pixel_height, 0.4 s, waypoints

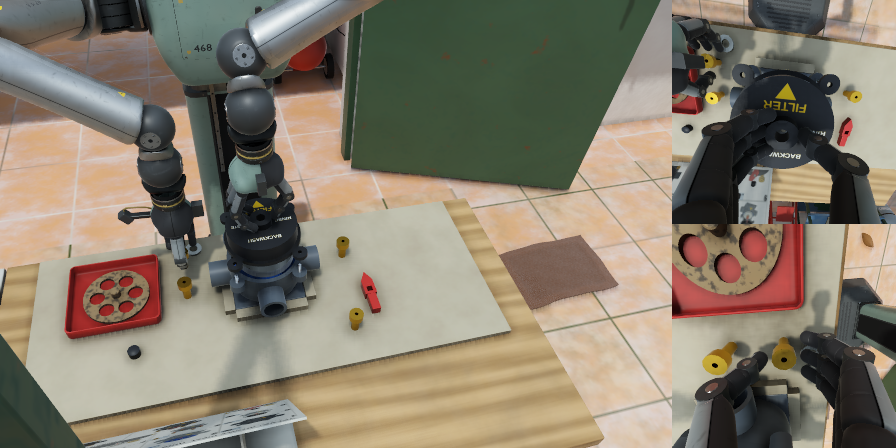R -275 870 722, -1 100 1, -25 -1 97, 37, tips 0 -28 145, 23 27 146, 0 27 147, -23 27 147. L -103 725 696, 1 100 3, 96 -2 28, 34, tips 0 25 145, 23 -18 145, 0 -28 147, -23 -19 146. Base. Camera 930, 3 73 68, 100 -4 0

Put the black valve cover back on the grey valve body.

R181250060500500500499t500500500i500500500m500500500r500500500 L261224173500500500485t500491498i500501500m500515496r500501500 B500500500
